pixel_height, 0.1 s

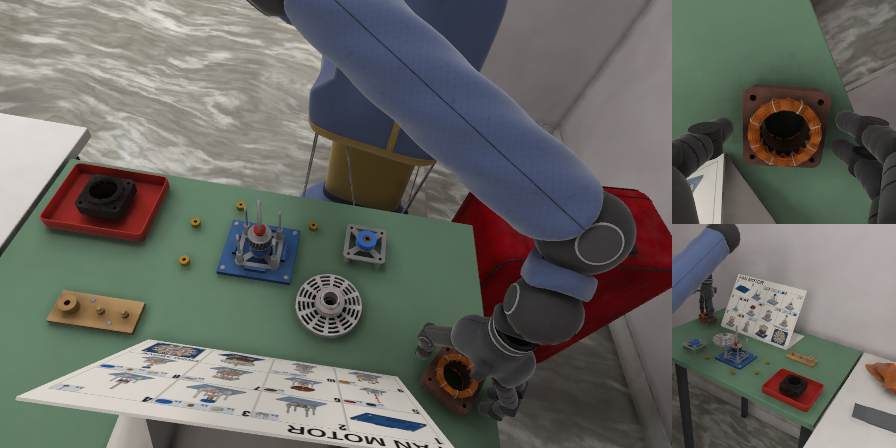R 285 641 188, 2 100 1, 80 -1 -60, 101, tips 0 -62 177, 15 61 178, -15 61 178. Base. Camera 688, 11 80 59, 99 -13 0

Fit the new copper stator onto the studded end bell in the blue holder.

R455375040500500500501t500500500i500501500m500500500 B500500500
